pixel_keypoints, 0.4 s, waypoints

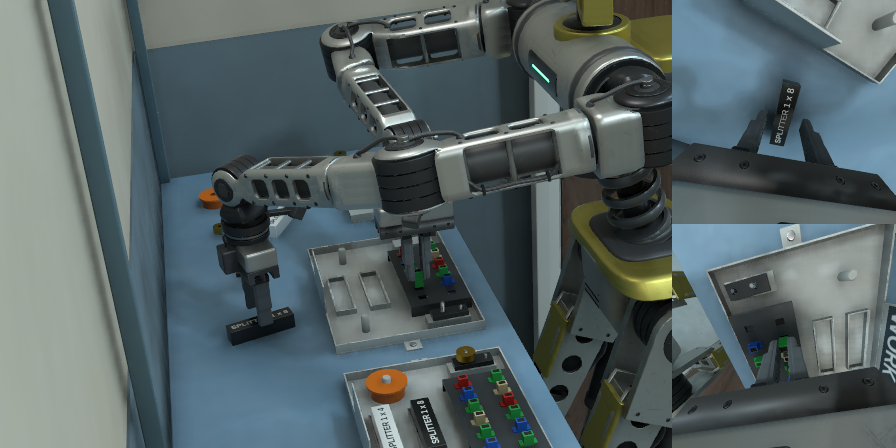R 123 70 1687, 9 88 46, -98 16 -10, 12. L -114 124 1652, 10 88 46, 38 39 -84, 46. Base. Camera 897, -10 -88 -46

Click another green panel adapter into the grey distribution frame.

R576475504589578504572582504 B500500500
